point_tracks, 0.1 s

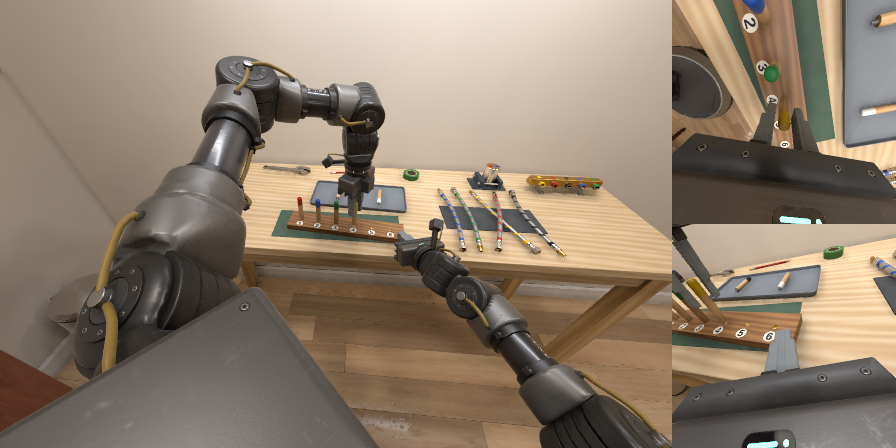R 187 34 734, -20 -35 92, 98 -13 16, 0. L 55 -42 749, 0 76 64, 59 -52 62, 23. Camera 534, 0 -76 -65
0: (422.7, 254.6, 0.624)
1: (397.9, 235.5, 0.732)
2: (404.6, 234.5, 0.735)
10: (356.3, 171.1, 0.672)
11: (358.1, 204.7, 0.762)
12: (350.0, 212.0, 0.736)

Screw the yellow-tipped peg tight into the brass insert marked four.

0: (422.6, 255.8, 0.627)
1: (398.0, 237.3, 0.736)
2: (404.6, 236.3, 0.740)
10: (356.5, 171.4, 0.674)
11: (354.6, 204.1, 0.767)
12: (353.5, 213.0, 0.734)
